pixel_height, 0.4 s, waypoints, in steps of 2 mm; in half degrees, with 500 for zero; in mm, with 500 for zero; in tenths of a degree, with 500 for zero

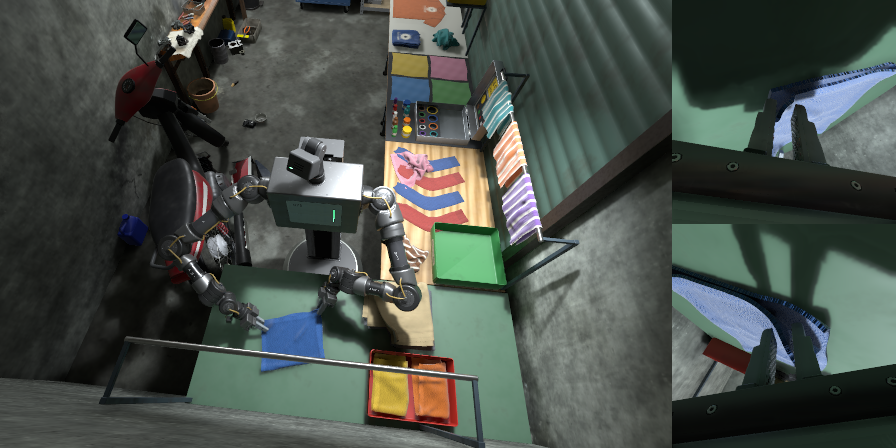R -282 1448 274, 64 70 -32, -16 53 83, 18. L -47 1446 348, -44 72 -54, 16 -53 -83, 17. Base. Camera 2278, 2 88 48, 100 -2 0

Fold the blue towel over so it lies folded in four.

R262325419506500501511 L319307420506500501512 B500500500
